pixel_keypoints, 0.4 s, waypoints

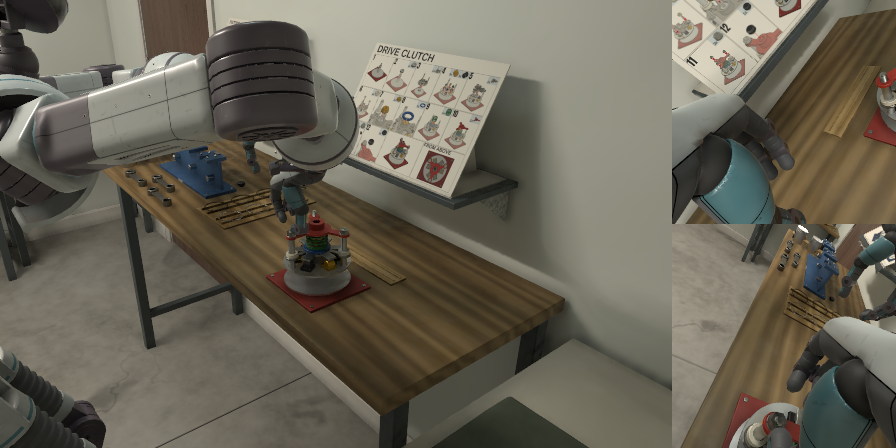R -100 6 1256, 1 91 42, -48 -37 80, 27, tips 24 24 135, 25 89 136, 9 54 93. L -173 -150 1488, 0 90 43, -100 4 -8, 44, tips 22 -26 153, 33 -90 155, 9 -90 155. Base. Camera 702, 0 -91 -42

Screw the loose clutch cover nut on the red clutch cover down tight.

R452436506461517511449508502t500503499i500495499m500500499 L430345500419413500447412500t500501500i500501500m500500500 B500500500
